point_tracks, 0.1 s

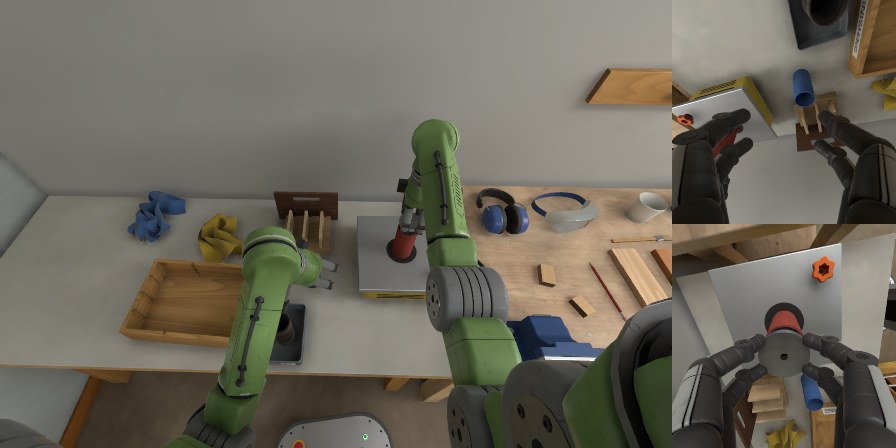R 196 -11 804, 0 60 80, -17 79 -59, 37, tips 19 -26 146, 18 27 146, -18 28 146, -18 -27 146. L -58 101 698, 15 20 97, -94 -28 21, 72, tips 19 44 146, 18 -44 146, -18 -44 146, -18 44 146. Base. Camera 788, 0 -60 -80
0: (420.2, 186.7, 0.708)
1: (410.5, 210.3, 0.821)
2: (409.8, 227.5, 0.787)
3: (0.019, -0.026, 0.146)
4: (0.018, 0.027, 0.146)
5: (-0.018, 0.028, 0.146)
6: (-0.018, -0.027, 0.146)
10: (294.5, 263.9, 0.582)
11: (291.0, 261.6, 0.708)
12: (328.4, 274.1, 0.689)
13: (0.019, 0.044, 0.146)
14: (0.018, -0.044, 0.146)
15: (-0.018, -0.044, 0.146)
16: (-0.018, 0.044, 0.146)
base: (0.000, 0.000, 0.000)

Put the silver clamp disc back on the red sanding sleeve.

0: (419.6, 187.8, 0.712)
1: (409.9, 213.2, 0.820)
2: (409.4, 226.0, 0.795)
3: (0.017, -0.003, 0.137)
4: (0.020, -0.007, 0.132)
5: (-0.016, -0.006, 0.132)
6: (-0.016, 0.007, 0.132)
10: (294.6, 264.0, 0.582)
11: (290.9, 261.6, 0.708)
12: (328.5, 274.2, 0.689)
